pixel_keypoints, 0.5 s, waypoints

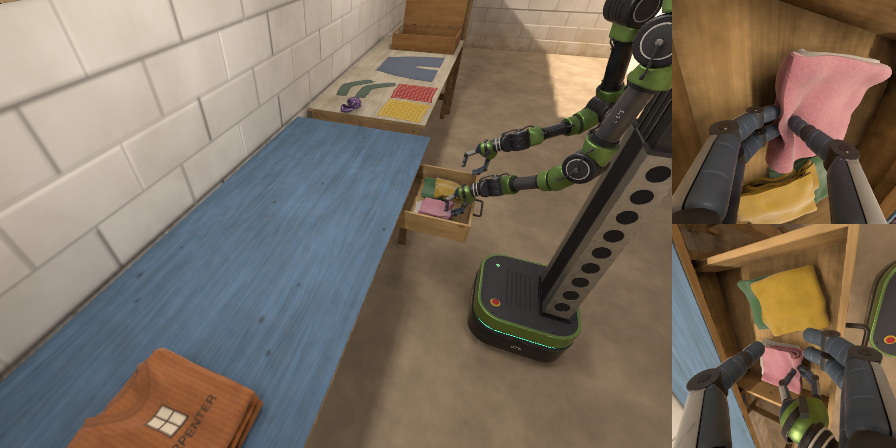R 623 -261 1585, -39 57 73, 84 54 3, 42, tips 0 -30 146, 12 29 147, -12 29 147. L 525 -63 1574, -37 58 73, -85 -52 -1, 7, tips 0 13 147, 12 -13 148, -12 -10 148. Base. Camera 1725, -2 -75 -67

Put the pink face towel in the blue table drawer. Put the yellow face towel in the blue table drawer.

R650387500627411500636419500t500499500i500500500m500500500 L630449493612474494614476494t500479489i500517492m500516493 B500500500
